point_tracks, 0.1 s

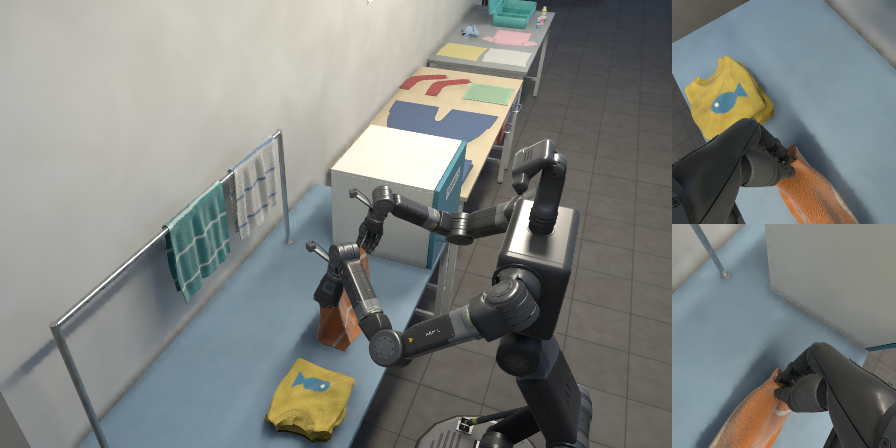R 73 84 1996, -44 89 12, 19 -3 98, 0, tips 15 43 125, 22 54 127, 1 52 126, -12 47 122, -28 49 110. L -35 223 1801, 3 28 96, 47 -85 24, 0, tips 15 -39 126, 21 -54 127, 2 -50 126, -13 -47 122, -28 -50 110. Base. Camera 1439, -2 -82 -58
0: (371.8, 216.4, 1.982)
1: (355.7, 247.5, 1.986)
2: (356.6, 247.1, 2.006)
3: (0.015, 0.043, 0.125)
4: (0.022, 0.054, 0.127)
5: (0.001, 0.052, 0.126)
6: (-0.012, 0.047, 0.122)
7: (-0.028, 0.049, 0.110)
10: (322.1, 287.8, 1.686)
11: (325.5, 291.7, 1.803)
12: (322.4, 297.3, 1.799)
13: (0.015, -0.039, 0.126)
14: (0.021, -0.054, 0.127)
15: (0.002, -0.050, 0.126)
16: (-0.013, -0.047, 0.122)
17: (-0.028, -0.050, 0.110)
base: (0.000, 0.000, 0.000)

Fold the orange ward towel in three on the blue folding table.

0: (379.4, 221.3, 1.980)
1: (362.4, 252.0, 1.985)
2: (363.1, 251.4, 2.005)
3: (0.022, 0.087, 0.096)
4: (0.018, 0.024, 0.111)
5: (0.005, 0.038, 0.118)
10: (331.0, 294.2, 1.684)
11: (332.8, 297.2, 1.801)
12: (329.6, 302.8, 1.797)
13: (0.022, -0.089, 0.095)
14: (0.019, -0.025, 0.112)
15: (0.006, -0.037, 0.118)
17: (-0.028, -0.049, 0.110)
